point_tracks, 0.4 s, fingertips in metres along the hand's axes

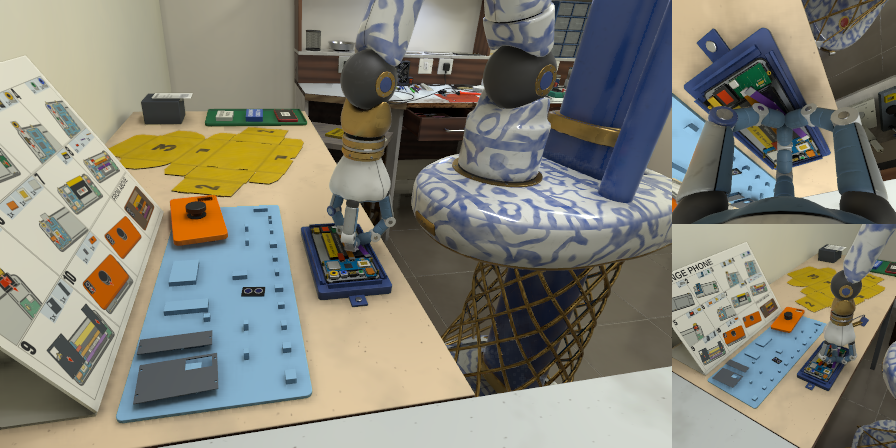R 30 32 664, -5 88 47, 68 37 -63, 2, tips 0 -8 131, 7 6 131, -8 5 131. Base. Camera 360, 5 -88 -47
0: (359.9, 172.7, 0.607)
1: (349.3, 240.5, 0.671)
2: (358.9, 245.9, 0.657)
3 thumb: (0.000, -0.008, 0.131)
4 index: (0.007, 0.006, 0.131)
5 middle: (-0.008, 0.005, 0.131)
base: (0.000, 0.000, 0.000)

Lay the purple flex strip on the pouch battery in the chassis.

0: (359.1, 181.0, 0.614)
1: (349.1, 247.4, 0.677)
2: (358.3, 252.7, 0.664)
3 thumb: (0.000, -0.006, 0.133)
4 index: (0.006, 0.004, 0.133)
5 middle: (-0.011, 0.006, 0.133)
